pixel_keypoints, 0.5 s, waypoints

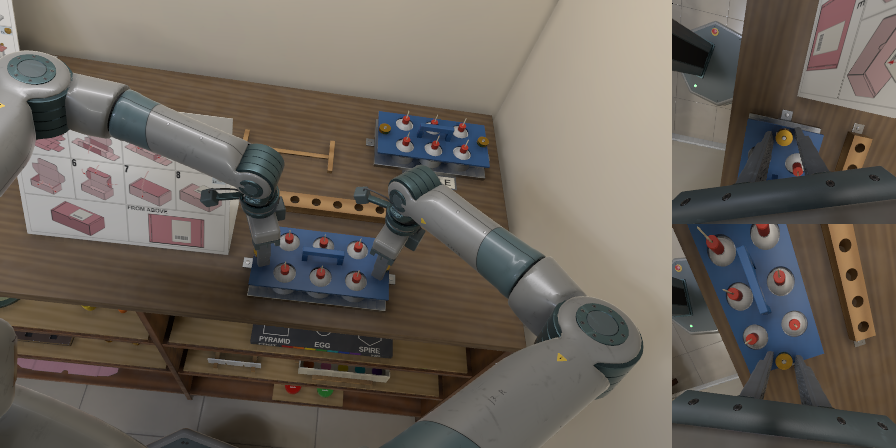R 100 86 1018, -12 54 83, 52 -68 52, 39. L -155 54 1002, -11 54 84, -29 -82 49, 40. Base. Camera 950, 12 -54 -84

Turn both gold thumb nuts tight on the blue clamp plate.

R559514500557573506537544495 L424490501409536483439538519 B500500500
